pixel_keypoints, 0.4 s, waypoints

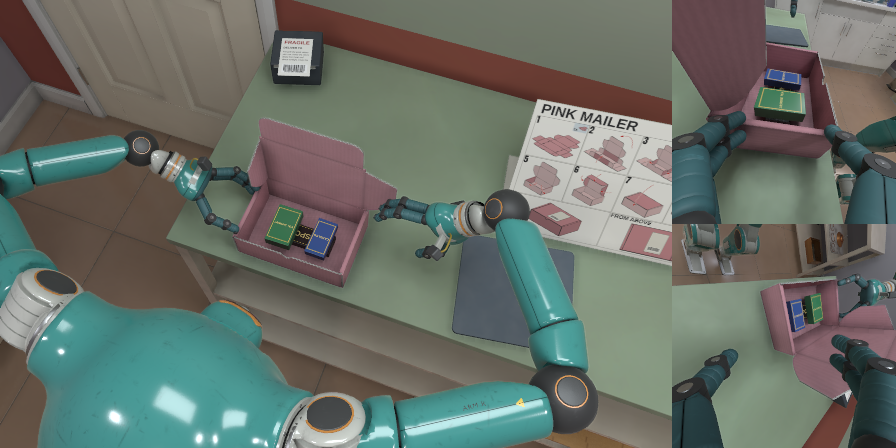R 128 17 1176, -63 16 76, -65 -64 -40, 103, tips 0 -61 146, 12 60 147, -12 60 147. L -197 -37 1302, 82 49 30, -30 82 -49, 87, tips 0 54 145, 12 -50 147, -12 -50 146. Base. Camera 1232, -2 -44 -90

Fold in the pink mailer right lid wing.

R641451525594488516571415495t500500500i500500500m500500500 L358435511396512510416449513t500499501i500492500m500495501 B500500500
